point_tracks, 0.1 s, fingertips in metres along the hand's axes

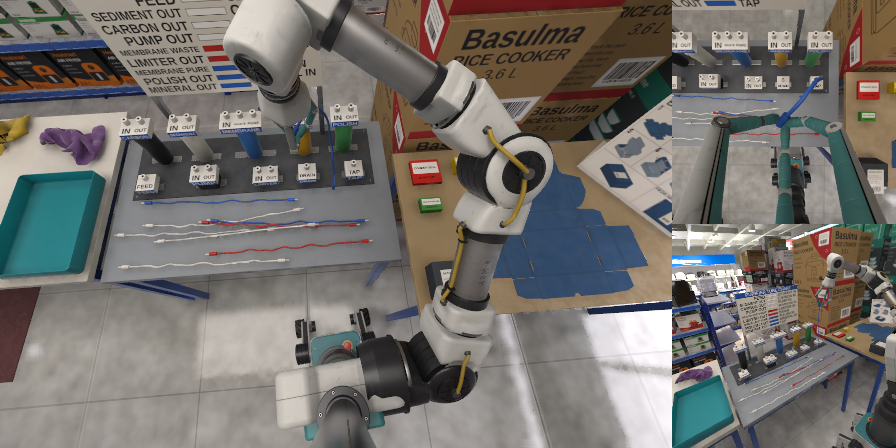R -88 -194 609, -3 4 100, 90 43 1, 5, tips 0 -14 198, 3 6 199, -5 5 199. Base. Camera 1737, 0 -36 -93
0: (286.9, 109.5, 0.489)
1: (289.2, 131.5, 0.608)
2: (299.7, 136.7, 0.609)
3 thumb: (0.000, -0.014, 0.198)
4 index: (0.003, 0.006, 0.199)
5 middle: (-0.005, 0.005, 0.199)
base: (0.000, 0.000, 0.000)

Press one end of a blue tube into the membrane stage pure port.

0: (275.2, 120.3, 0.478)
1: (272.8, 133.5, 0.597)
2: (295.4, 149.3, 0.599)
3 thumb: (0.000, 0.013, 0.187)
4 index: (-0.027, -0.016, 0.180)
5 middle: (0.028, -0.016, 0.180)
